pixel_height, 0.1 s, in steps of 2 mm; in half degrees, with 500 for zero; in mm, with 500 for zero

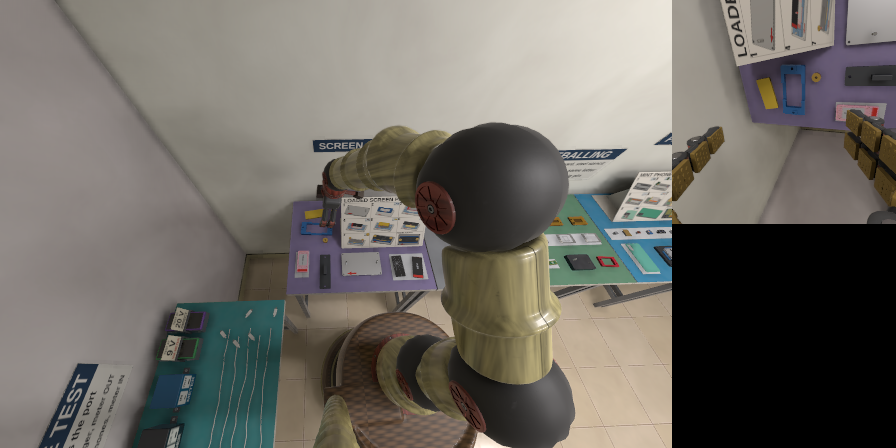R -33 697 513, -16 93 33, -4 33 -94, 132. Camera 1687, 0 85 53, 100 0 0

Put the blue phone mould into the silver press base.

R326208485500500500500
